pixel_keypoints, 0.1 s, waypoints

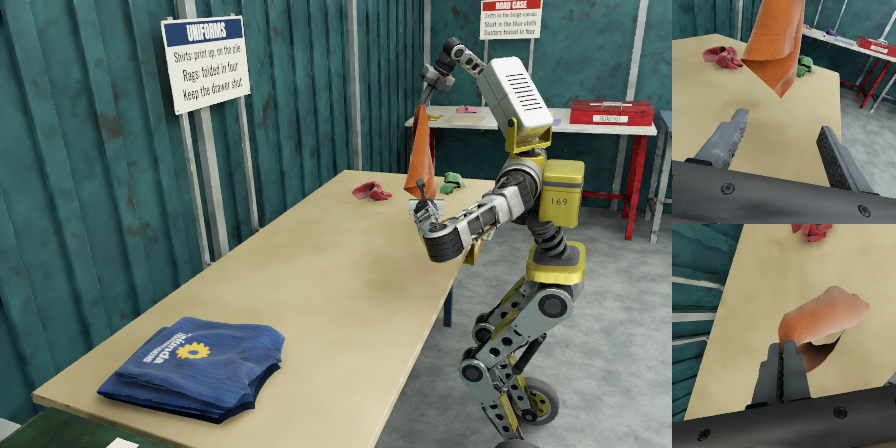R 315 -442 1944, -43 74 52, 89 22 41, 3. L 309 -73 1830, 18 -19 97, 98 1 -18, 69. Base. Camera 1620, -5 -93 -37

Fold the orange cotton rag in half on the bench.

R603272500581314500589318500 L590476499604467500575467499
